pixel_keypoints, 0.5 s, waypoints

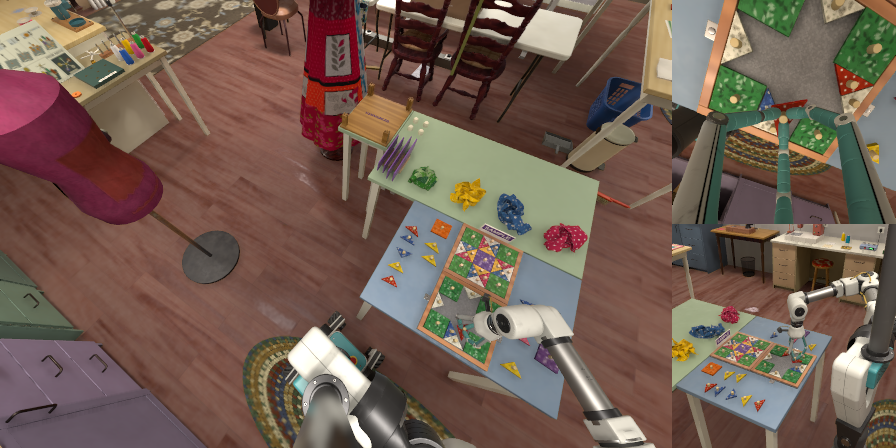R 466 380 886, 1 45 89, 80 53 -28, 8, tips 0 -11 199, 9 5 199, -9 5 199. Base. Camera 1036, -1 -46 -89

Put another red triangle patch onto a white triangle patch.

R645665514626666510630670514t500503499i494496498m506496498 B500500500
